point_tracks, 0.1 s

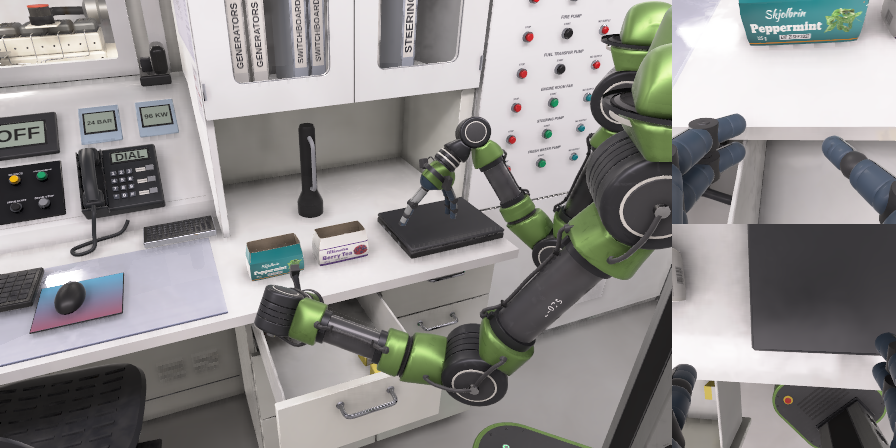R 236 -21 1247, -11 82 56, 90 -16 41, 126, tips 0 -75 146, 12 74 147, -12 74 147. L -110 185 1094, -34 16 93, 94 -4 35, 56, tips 0 37 145, 12 -36 147, -12 -36 147. Camera 903, -2 -87 -50
0: (437.6, 173.6, 1.180)
1: (403.0, 219.3, 1.217)
2: (449.8, 210.6, 1.277)
3: (0.000, -0.075, 0.146)
4: (0.012, 0.074, 0.147)
5: (-0.012, 0.074, 0.147)
10: (300.7, 305.2, 0.983)
11: (302.4, 303.6, 1.107)
12: (269.6, 307.0, 1.081)
13: (0.000, 0.037, 0.145)
14: (0.012, -0.036, 0.147)
15: (-0.012, -0.036, 0.147)

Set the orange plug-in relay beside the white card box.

0: (437.4, 173.7, 1.180)
1: (402.9, 219.3, 1.217)
2: (449.7, 210.6, 1.277)
10: (313.9, 332.4, 1.000)
11: (316.6, 326.6, 1.125)
12: (284.1, 327.4, 1.103)
15: (-0.012, -0.037, 0.147)
